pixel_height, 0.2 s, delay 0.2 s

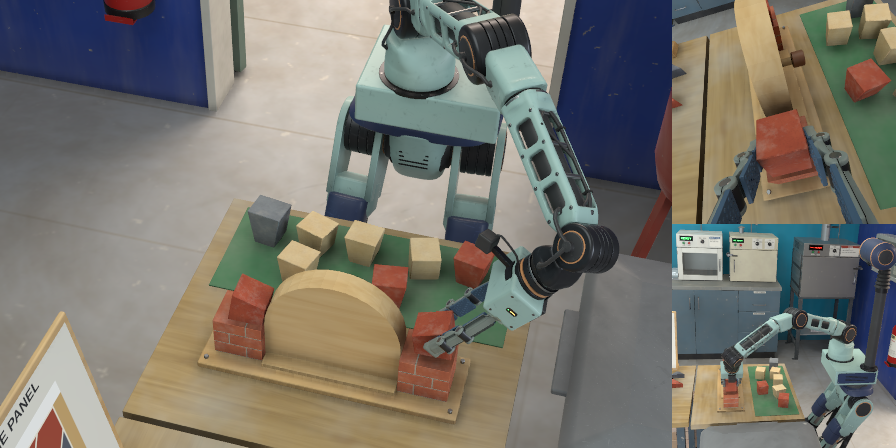R 178 1249 1128, -61 77 17, 26 0 97, 49. Base. Camera 1372, 1 68 74, 100 -1 0

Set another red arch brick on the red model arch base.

R437330118500500501491
